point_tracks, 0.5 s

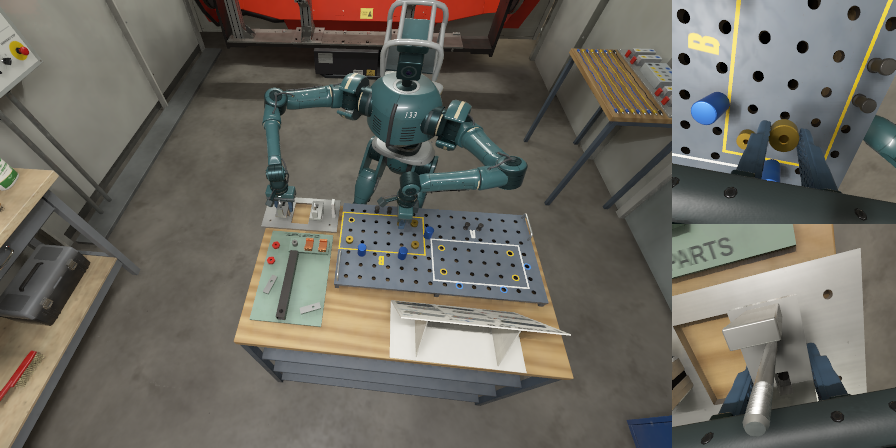R -215 -66 1350, 3 58 82, -99 -7 8, 45. L 241 -8 1185, 4 57 82, 11 -82 57, 29. Base. Camera 1915, -3 -57 -82
0: (279.0, 188.4, 1.252)
1: (291.4, 207.9, 1.347)
2: (276.3, 206.9, 1.352)
10: (405.0, 200.4, 1.087)
11: (400.3, 215.6, 1.199)
12: (400.4, 226.4, 1.172)
base: (0.000, 0.000, 0.000)

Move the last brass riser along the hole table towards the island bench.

0: (279.1, 188.2, 1.250)
1: (290.3, 207.6, 1.346)
2: (277.4, 206.7, 1.350)
10: (369.3, 192.8, 1.129)
11: (367.6, 211.1, 1.233)
12: (367.3, 215.3, 1.221)
